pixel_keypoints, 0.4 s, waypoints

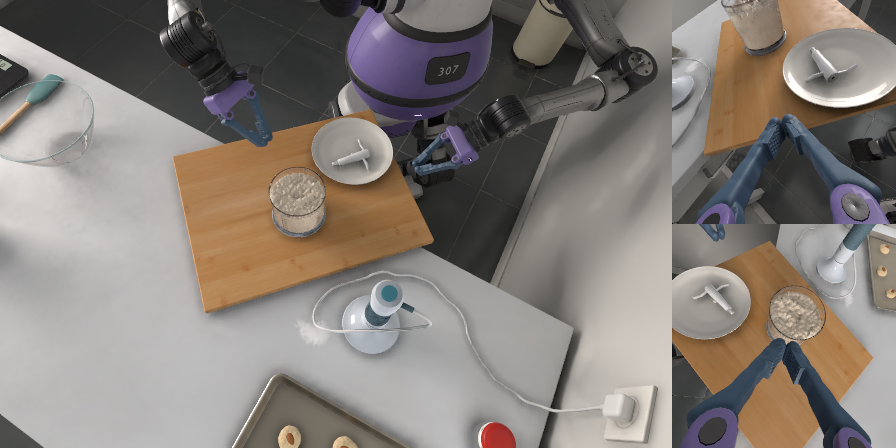R -145 -169 794, 49 67 56, -55 73 -40, 0. L 193 -132 927, -80 44 40, -27 -87 41, 0. Camera 1694, 5 -43 -90

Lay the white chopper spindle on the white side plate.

R365326464403409461394417463 L623392546576425545579435545
